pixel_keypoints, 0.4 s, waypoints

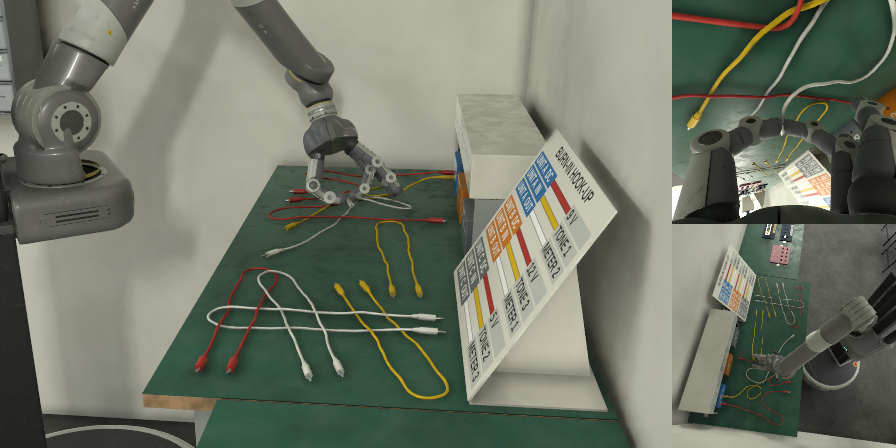R 28 -49 1598, 30 95 -6, 95 -29 10, 2, tips 0 -15 159, 30 95 176, 0 10 161, -30 95 176. Base. Camera 560, 0 -94 -35

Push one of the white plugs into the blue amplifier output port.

R505374510530451524536445527t500517488i500500500m500474481r500500500 B500500500
